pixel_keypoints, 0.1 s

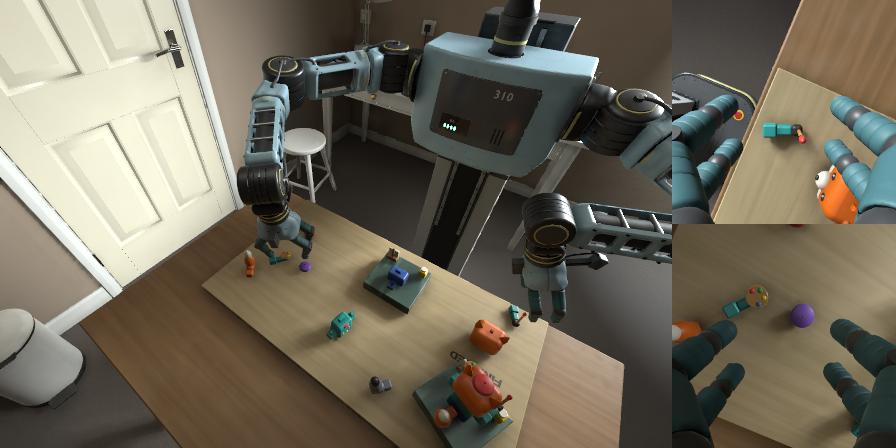R -108 52 701, 7 54 84, 99 4 -11, 65, tips 19 -41 131, 19 40 131, -19 39 131, -19 -40 131. L 413 152 625, 34 72 61, -23 69 -69, 64, tips 19 40 131, 19 -40 131, -19 -40 131, -19 40 131. Base. Camera 650, 1 -70 -71

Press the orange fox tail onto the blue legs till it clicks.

R408486521404533506437532521t500500500i500500500m500500500r500500500 L705553500706640496696583503t500500500i500499500m500500500r500500500 B500500500
